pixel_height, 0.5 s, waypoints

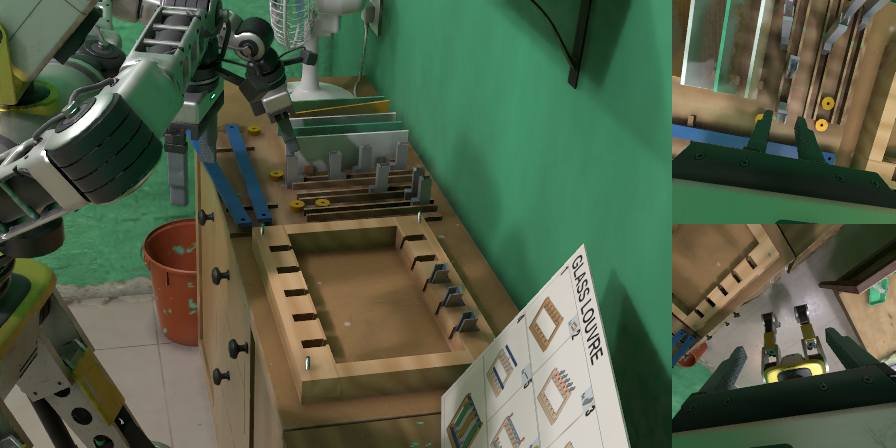R -147 615 1183, 0 100 0, -18 0 -98, 110. L -42 835 1749, 33 94 8, 23 0 -97, 32. Base. Camera 941, 2 50 87, 100 -5 0

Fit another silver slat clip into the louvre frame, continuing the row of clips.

R193172326 L289158069500499500500 B500500500
